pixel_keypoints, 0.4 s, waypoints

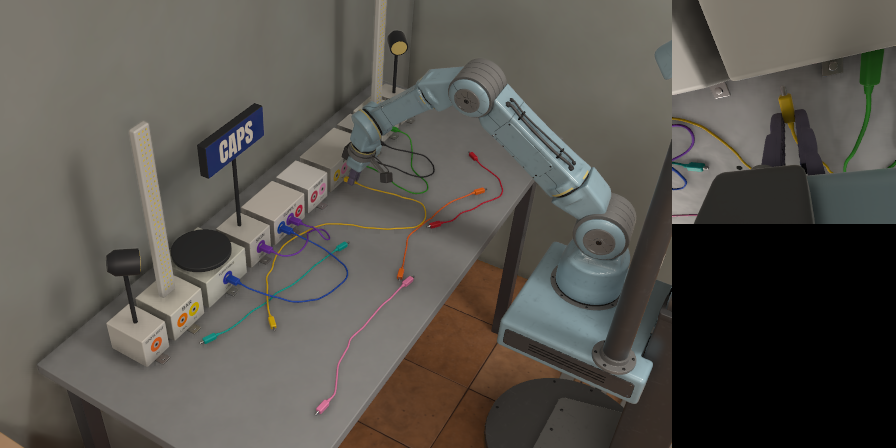R 43 -115 2072, -22 66 71, 53 -53 66, 11. Base. Camera 1286, 1 -77 -64

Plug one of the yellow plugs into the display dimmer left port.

R525380501511435503516428499 B500500500
